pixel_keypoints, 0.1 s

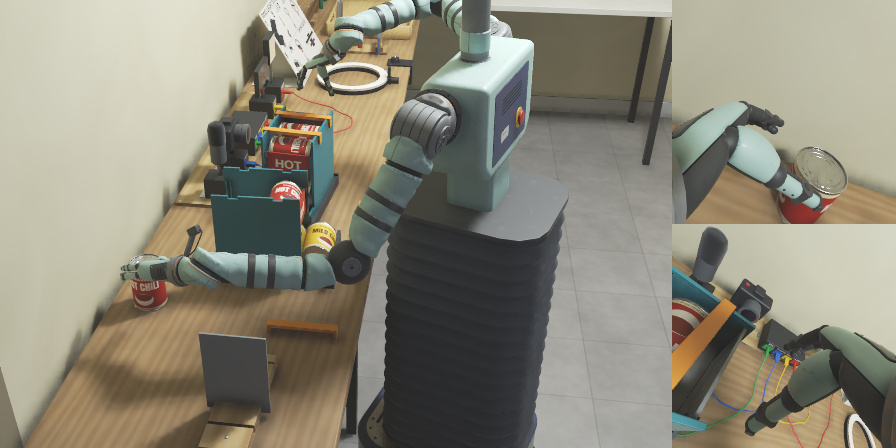R -57 -369 2297, 1 85 53, -88 -24 40, 81, tips 13 -10 103, 18 89 104, 3 90 105. L -407 90 1806, -32 -3 95, 93 -20 30, 81, tips 12 10 103, 18 -89 104, 3 -90 105. Base. Camera 1177, -1 -85 -53

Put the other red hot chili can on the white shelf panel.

R479236500 L319567500336552500290567500t500500500i500500500m500500500 B500500500
